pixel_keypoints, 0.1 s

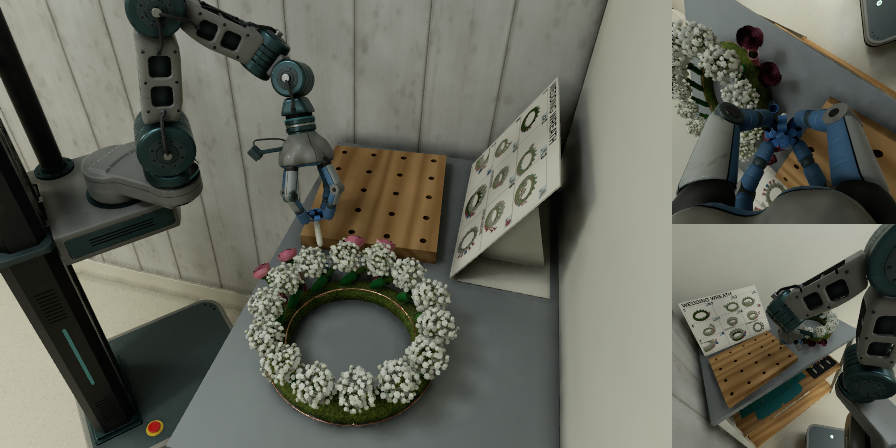R -42 -23 1081, 15 97 18, 58 -23 78, 44, tips 0 -32 157, 31 0 157, 0 31 157, -32 0 157. Base. Camera 796, -2 -76 -65

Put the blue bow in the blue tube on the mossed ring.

R467400511471490501485486493t500508497i488500496m500487495r511500495 B500500500
